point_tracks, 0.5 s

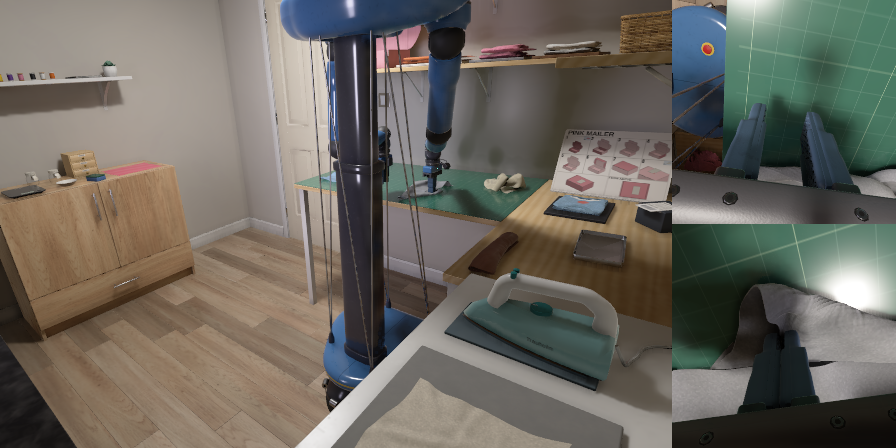R 467 -166 1935, 6 93 36, -71 29 -64, 4. L 230 -211 1931, 6 93 36, 65 -31 70, 32. Base. Camera 1380, -6 -93 -36
0: (431.6, 164.6, 1.892)
1: (432.3, 188.3, 1.942)
2: (429.5, 189.5, 1.927)
10: (381.9, 155.1, 1.887)
11: (385.4, 178.3, 1.949)
12: (379.3, 180.9, 1.912)
base: (0.000, 0.000, 0.000)

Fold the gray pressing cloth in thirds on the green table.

0: (433.6, 156.9, 1.870)
1: (434.0, 181.0, 1.922)
2: (431.7, 182.3, 1.903)
10: (381.9, 155.1, 1.888)
11: (385.4, 178.3, 1.949)
12: (379.4, 180.9, 1.913)
